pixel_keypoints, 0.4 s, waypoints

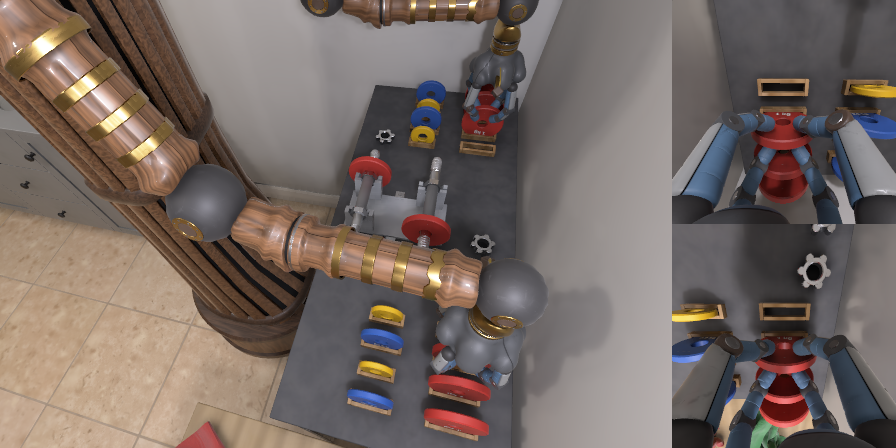R 237 234 688, 10 53 84, 50 70 -51, 42, tips 0 -31 179, 31 0 179, 0 31 179, -31 0 179. L 405 -309 1020, 10 54 84, -86 47 -20, 42, tips 0 31 179, 31 0 179, 0 -31 179, -31 0 178. Base. Camera 1621, -9 -54 -84

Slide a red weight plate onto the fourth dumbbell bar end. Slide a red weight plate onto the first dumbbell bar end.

R641659500618667498637708502t500505500i496500500m500496500r505500500 L658273501639336501654324500t500495500i496500500m500504500r503500500 B500500500
